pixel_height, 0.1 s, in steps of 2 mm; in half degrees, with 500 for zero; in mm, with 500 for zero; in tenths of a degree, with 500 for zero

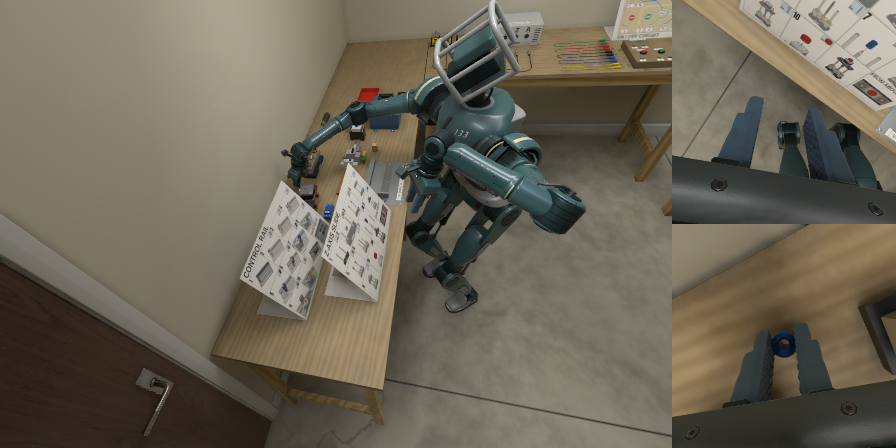R -353 1049 1146, -31 94 15, 45 0 90, 19. L 106 752 670, -30 95 -5, -17 0 99, 35. Base. Camera 1912, -12 76 63, 99 16 0

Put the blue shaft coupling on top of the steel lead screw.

R298174450500496500481 L412203580 B500500500
